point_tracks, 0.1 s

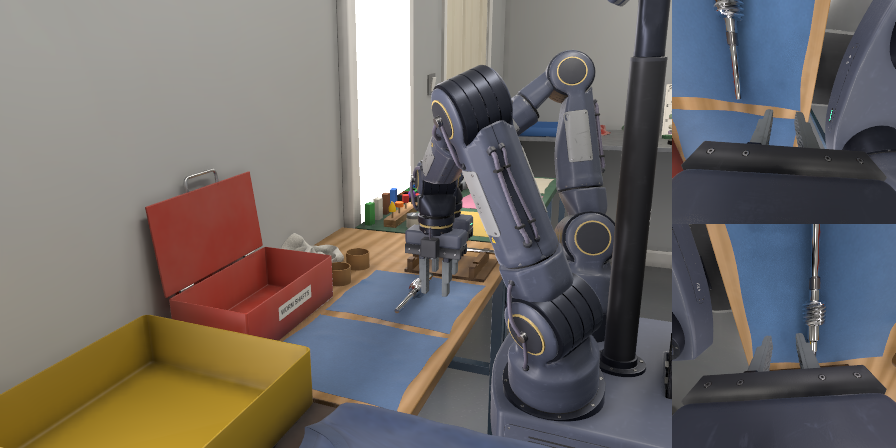R 244 96 1400, 3 96 28, -89 -10 44, 33. L 197 127 1238, 3 96 28, 89 10 -45, 31. Camera 560, -4 -96 -28
0: (444.9, 214.5, 1.366)
1: (455.5, 267.6, 1.388)
2: (432.4, 264.4, 1.411)
10: (435.0, 229.1, 1.205)
11: (446.9, 288.9, 1.227)
12: (422.2, 285.1, 1.250)

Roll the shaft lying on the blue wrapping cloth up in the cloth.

0: (456.2, 219.1, 1.370)
1: (466.4, 272.0, 1.392)
2: (443.8, 268.8, 1.415)
10: (439.7, 233.2, 1.225)
11: (451.3, 291.9, 1.247)
12: (427.0, 288.1, 1.270)
